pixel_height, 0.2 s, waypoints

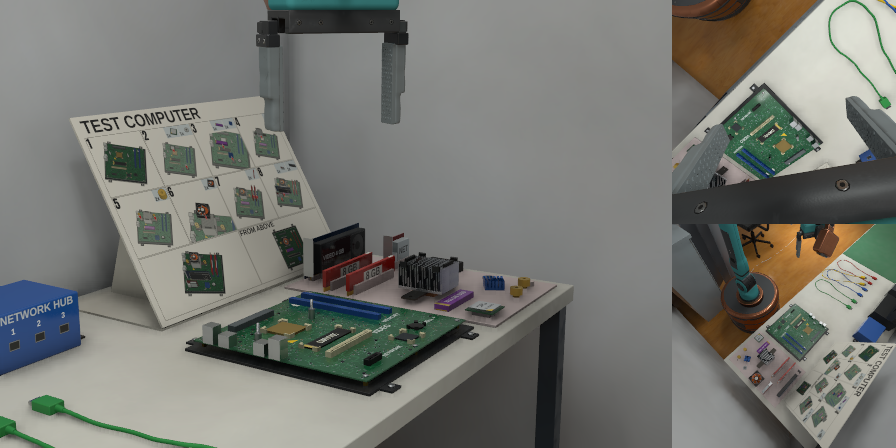R -2 87 861, -1 100 1, -88 0 -47, 110. Camera 388, 0 22 98, 100 1 0

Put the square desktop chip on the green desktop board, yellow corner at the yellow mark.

R357131281508495504500
